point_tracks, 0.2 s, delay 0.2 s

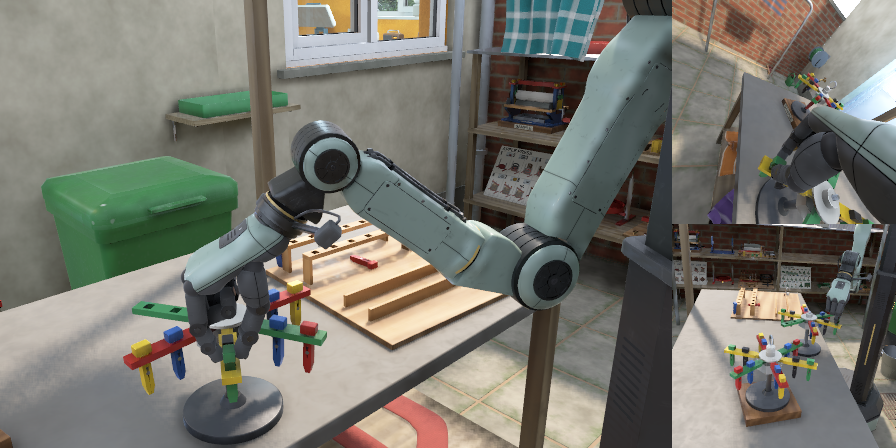R -132 150 749, -1 93 37, -99 6 -16, 1, tips 21 42 149, 23 70 150, 8 54 76, -13 52 67. Base. Camera 582, -2 -94 -34
0: (221.2, 255.9, 0.705)
1: (235.8, 344.3, 0.751)
2: (218.5, 345.8, 0.748)
3: (0.021, 0.042, 0.149)
4: (0.023, 0.070, 0.150)
5: (0.008, 0.054, 0.076)
6: (-0.013, 0.052, 0.067)
base: (0.000, 0.000, 0.000)

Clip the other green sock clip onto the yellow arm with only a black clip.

0: (222.0, 265.1, 0.709)
1: (236.7, 352.5, 0.755)
2: (218.5, 354.1, 0.751)
3: (0.021, 0.041, 0.149)
4: (0.023, 0.071, 0.150)
